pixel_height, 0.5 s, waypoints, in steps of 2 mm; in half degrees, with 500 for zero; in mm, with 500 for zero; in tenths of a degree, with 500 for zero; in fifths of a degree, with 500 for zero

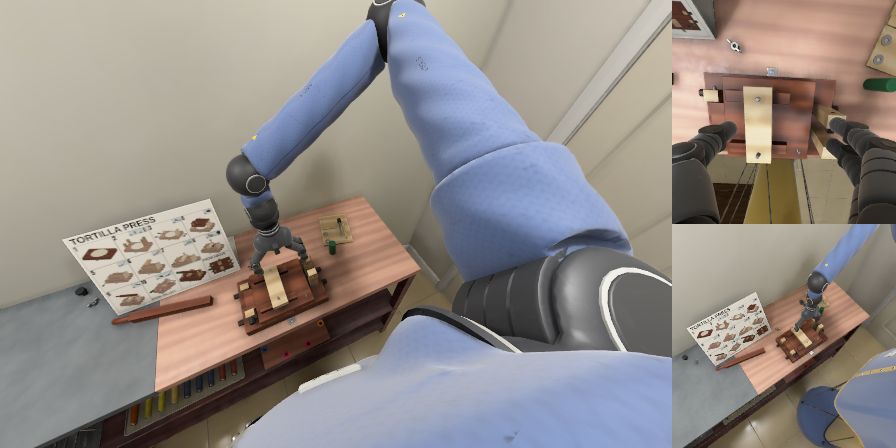R -183 655 396, 1 100 1, 91 -1 41, 121, tips 0 -74 177, 15 69 179, -15 69 178. Base. Head -30 49. Camera 1704, 0 75 66, 100 0 0

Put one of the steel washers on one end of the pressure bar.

R296246527499503499465t500515500i500479500m500477500 B500500500
